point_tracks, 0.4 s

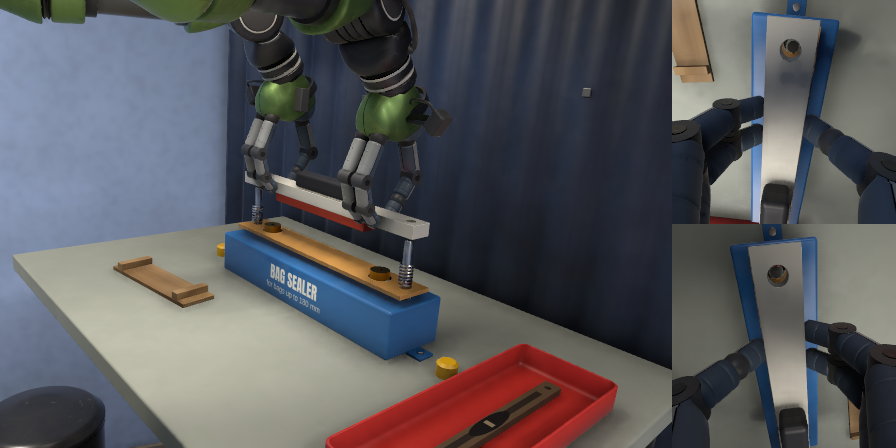R 52 -15 677, -11 97 23, -74 8 -67, 23, tips 0 -19 144, 12 20 146, -12 20 146. L -82 -64 820, -11 97 23, 75 -7 66, 23, tips 0 20 145, 12 -20 146, -12 -20 147. Base. Camera 313, 7 -96 -26
0: (391.7, 108.4, 0.649)
1: (390.6, 209.3, 0.691)
2: (365.8, 211.6, 0.663)
3: (0.000, -0.019, 0.144)
4: (0.012, 0.020, 0.146)
5: (-0.012, 0.020, 0.146)
10: (285.9, 94.2, 0.792)
11: (290.2, 178.6, 0.834)
12: (266.1, 179.2, 0.805)
13: (0.000, 0.020, 0.145)
14: (0.012, -0.020, 0.146)
15: (-0.012, -0.020, 0.147)
base: (0.000, 0.000, 0.000)

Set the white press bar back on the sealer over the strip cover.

0: (391.5, 112.8, 0.650)
1: (386.2, 213.6, 0.688)
2: (369.9, 215.2, 0.669)
3: (0.000, -0.006, 0.139)
4: (0.012, 0.010, 0.142)
5: (-0.012, 0.009, 0.142)
10: (285.9, 98.3, 0.794)
11: (286.1, 182.5, 0.831)
12: (270.3, 183.0, 0.812)
13: (0.000, 0.005, 0.139)
14: (0.012, -0.009, 0.142)
15: (-0.012, -0.007, 0.143)
